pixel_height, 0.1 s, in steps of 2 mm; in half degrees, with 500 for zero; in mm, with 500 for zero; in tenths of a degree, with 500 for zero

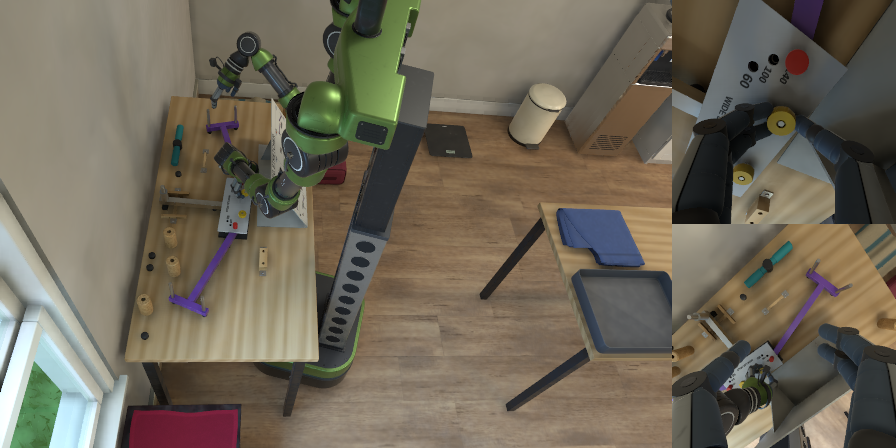R -210 1283 1410, -22 96 16, 52 -2 85, 71, tips 0 -45 146, 12 44 147, -12 43 147. L -111 1585 1239, -2 100 -1, 89 2 45, 19, tips 0 18 144, 12 -19 146, -12 -18 146. Base. Camera 2446, 12 81 58, 99 -15 0

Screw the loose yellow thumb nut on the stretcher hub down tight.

R222097581500500500501t500500500i500501500m500500500 L245191431500564499485t500471484i500525489m500523490 B500500500
